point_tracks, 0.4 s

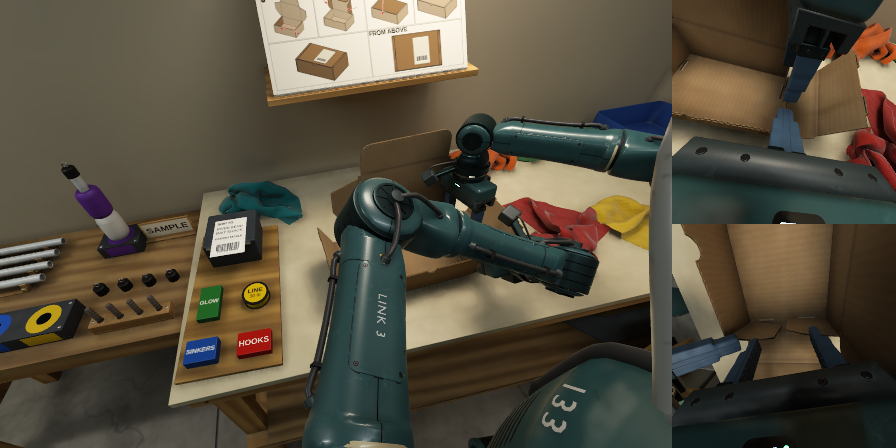R 280 -2 708, 10 79 61, -37 -54 76, 68. L 299 48 656, -15 -9 98, 96 -24 13, 0. Base. Camera 600, -7 -71 -70
0: (467.8, 175.2, 0.635)
1: (473.0, 233.1, 0.675)
2: (446.9, 212.1, 0.741)
10: (520.7, 257.4, 0.538)
11: (482.7, 244.9, 0.657)
12: (474.0, 247.2, 0.654)
base: (0.000, 0.000, 0.000)

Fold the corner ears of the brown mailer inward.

0: (465.6, 177.0, 0.642)
1: (470.5, 234.8, 0.680)
2: (446.4, 213.8, 0.748)
10: (518.4, 258.8, 0.544)
11: (481.1, 247.4, 0.663)
12: (472.5, 249.8, 0.661)
